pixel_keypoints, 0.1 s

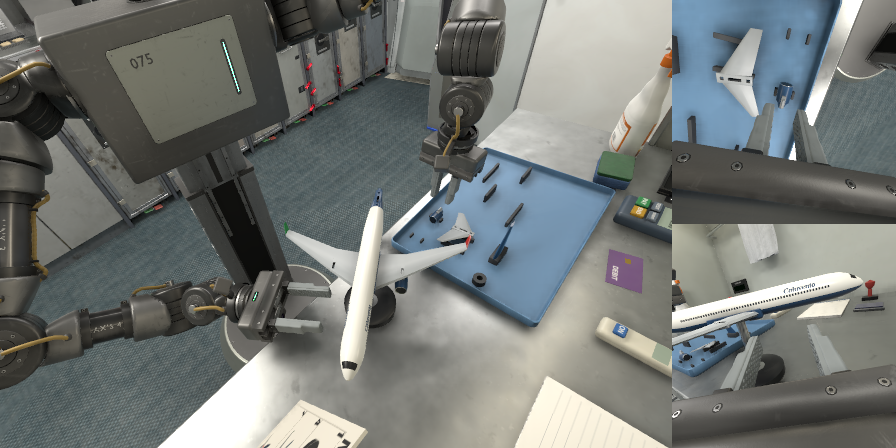R -27 137 559, 96 0 -29, -20 72 -66, 53. L 223 -63 721, 3 69 72, -74 -47 49, 24. Base. Camera 574, -11 -69 -72

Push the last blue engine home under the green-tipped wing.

R417617500 L616393520595456518613470519 B500500500
